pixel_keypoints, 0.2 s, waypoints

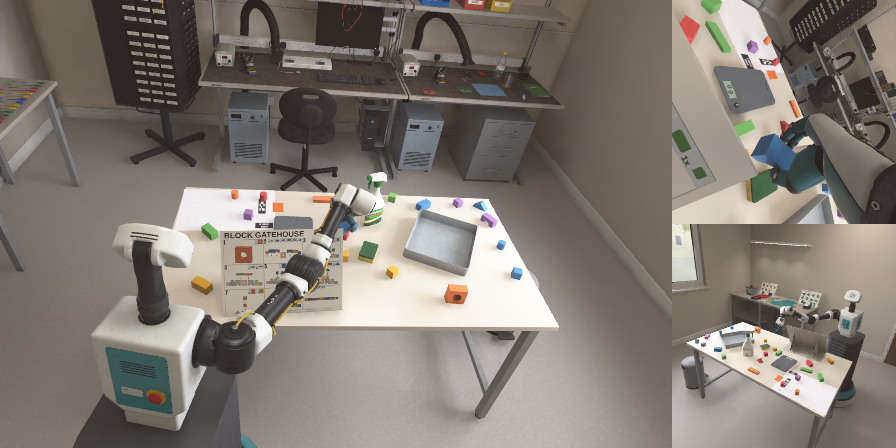R 45 6 1646, 12 67 73, -53 -58 61, 30, tips 15 23 124, 24 68 125, 6 68 125, -10 43 56, -22 42 51. Base. Camera 1256, 10 -77 -63

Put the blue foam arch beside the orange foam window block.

R508467501514505503508497498t501512497i500494499m500494498r500500499l500500500 B509441498
